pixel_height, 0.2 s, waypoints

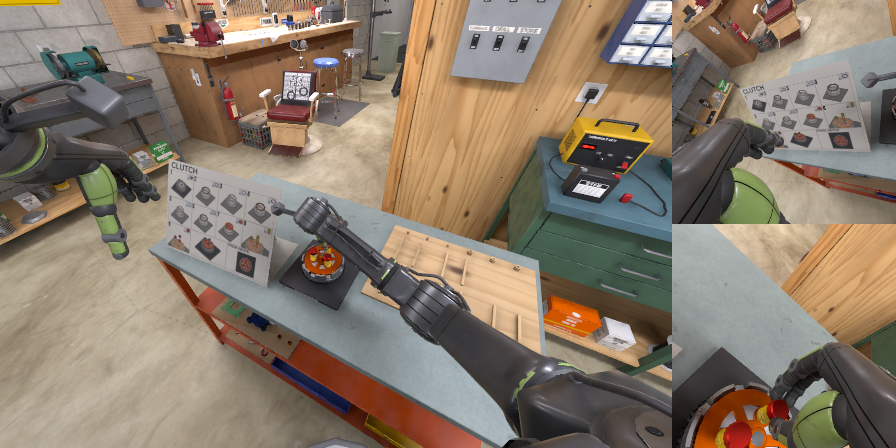R -26 544 511, -1 100 0, 37 0 93, 14, tips 12 34 124, 24 61 125, 6 63 125, -10 43 56, -22 42 51. L -276 231 263, 1 100 0, 22 0 -97, 96, tips 15 12 123, 21 -106 124, 4 -106 125, -13 -107 122, -28 -104 102. Base. Camera 657, 0 67 74, 100 0 0

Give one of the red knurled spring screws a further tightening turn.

R326242113499476500504t499497500i500503500m500503500r500499500l500500500 L136217426500500501500 B500500500
